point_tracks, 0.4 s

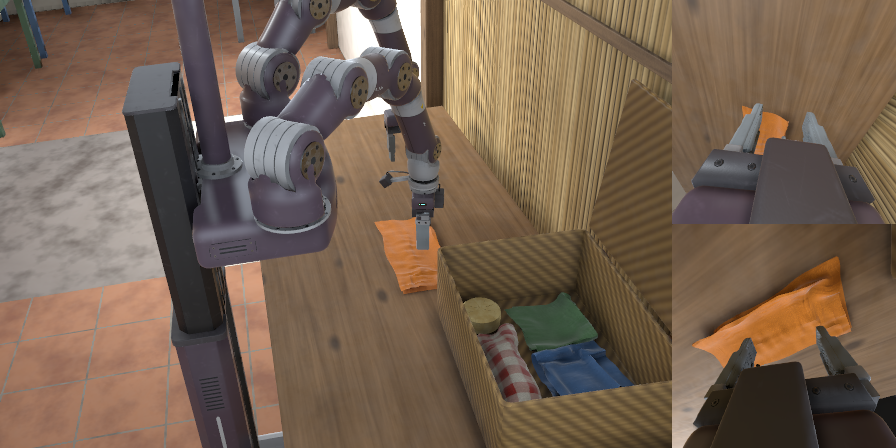R 207 20 1649, 7 83 55, -15 55 -82, 87. L 181 -184 1836, 7 84 54, 99 -14 8, 59. Base. Camera 1011, -8 -84 -54
0: (422.6, 187.8, 1.584)
1: (423.9, 219.2, 1.693)
2: (421.7, 244.7, 1.605)
10: (402.9, 110.5, 1.772)
11: (418.5, 150.9, 1.840)
12: (389.2, 154.8, 1.833)
base: (0.000, 0.000, 0.000)

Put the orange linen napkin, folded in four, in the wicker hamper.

0: (414.6, 184.1, 1.603)
1: (411.5, 215.3, 1.714)
2: (419.5, 240.5, 1.622)
10: (399.1, 104.4, 1.774)
11: (414.7, 144.9, 1.842)
12: (385.4, 148.7, 1.835)
